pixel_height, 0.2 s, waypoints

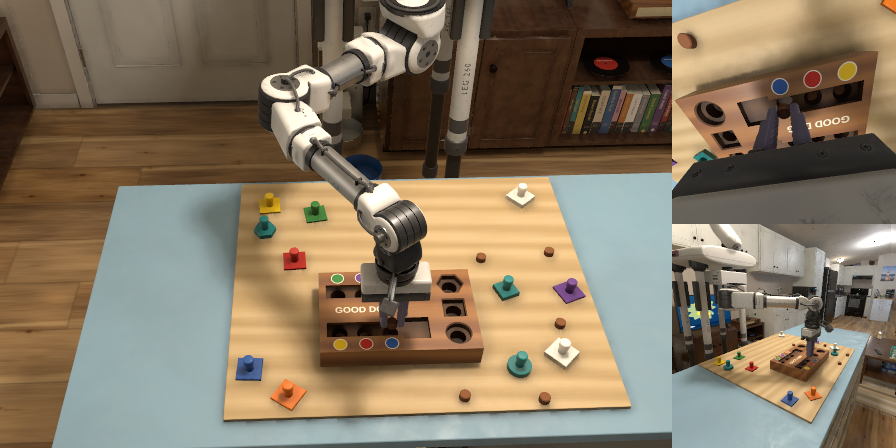R 96 1009 783, 0 100 0, -100 0 -3, 18. Base. Camera 1093, 0 71 71, 100 0 0

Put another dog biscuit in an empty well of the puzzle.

R391317082500500500497 B500500500
